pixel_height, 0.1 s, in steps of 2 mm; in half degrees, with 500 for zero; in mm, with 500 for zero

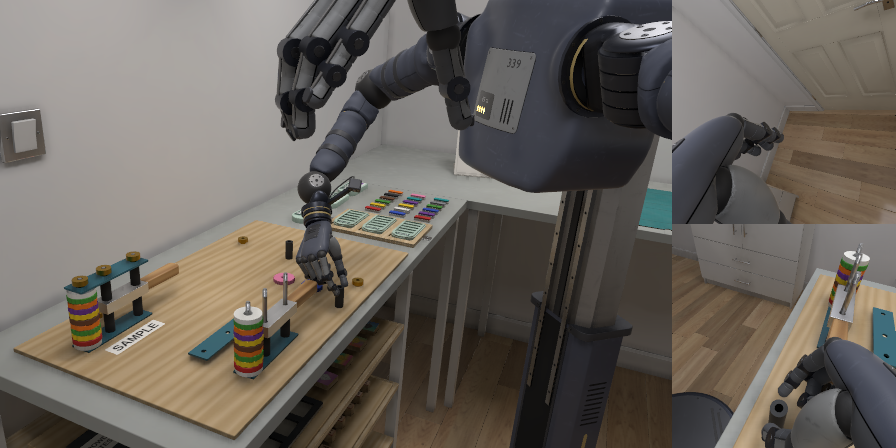R 28 518 1040, 45 87 -21, -39 -2 -92, 17, tips 15 24 124, 15 69 125, 6 43 74, -10 40 66, -21 39 59. L 33 61 379, 0 100 0, 96 0 29, 96, tips 15 12 123, 21 -106 124, 4 -106 125, -13 -107 122, -28 -104 102. Camera 1423, 1 35 94, 100 -4 0

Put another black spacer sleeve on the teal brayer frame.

R337288448500500500501t500500500i500501500m500500500r500500501l500500500 L381113681
